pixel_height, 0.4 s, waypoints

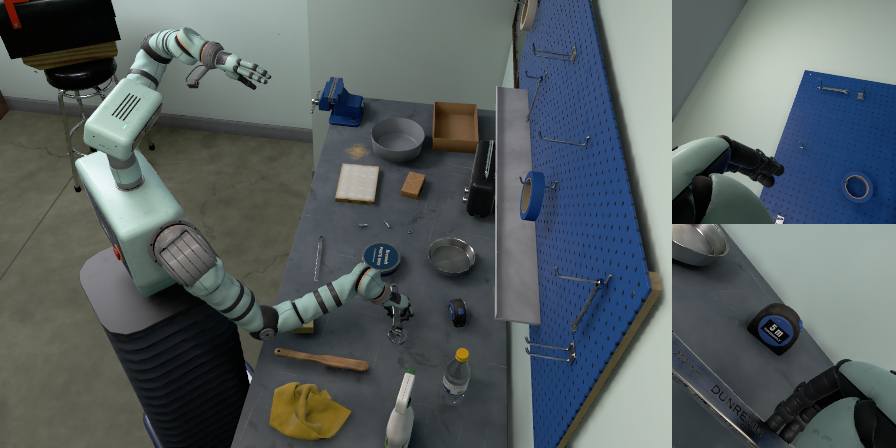R 165 1461 1018, 1 100 0, 100 -1 -6, 17, tips 13 24 104, 18 52 105, 4 55 105. L -193 844 1266, 80 59 -9, -41 64 65, 81, tips 13 10 103, 18 -89 104, 3 -90 105. Camera 1537, 0 73 69, 100 1 0

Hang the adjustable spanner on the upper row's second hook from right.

R418290225503520479485t502517494i499487495m500494498 L257082694i500500500m500500500
